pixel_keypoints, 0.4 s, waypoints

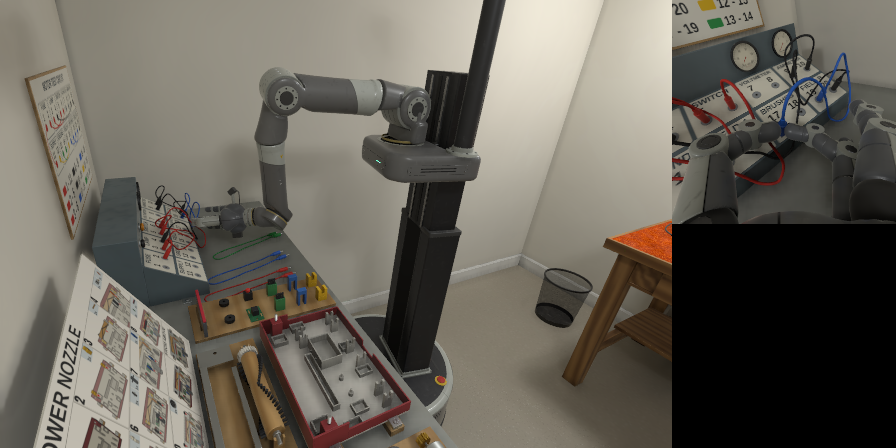R -466 -11 1194, -99 6 15, 15 -13 98, 3, tips 0 -16 159, 30 94 176, 0 11 161, -30 94 177. Base. Camera 609, 6 -90 -43

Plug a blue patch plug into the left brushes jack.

R395494501360496505363495496t500508495i500499500m500488493r500499501 B500500500
